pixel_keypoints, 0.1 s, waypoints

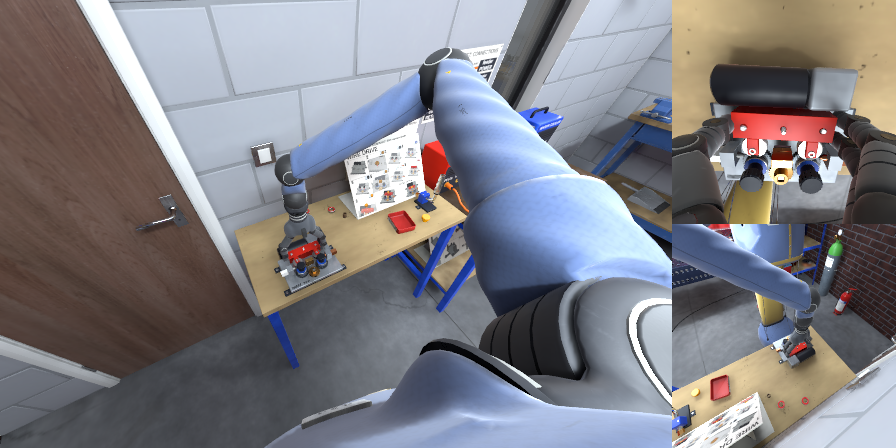R -125 99 938, 0 69 72, 89 -34 32, 124, tips 0 -74 178, 15 72 178, -15 72 178. Base. Camera 807, 0 -69 -72

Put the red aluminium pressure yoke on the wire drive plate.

R464505503451546504482528500t500521502i500481502m500480502 B500500500
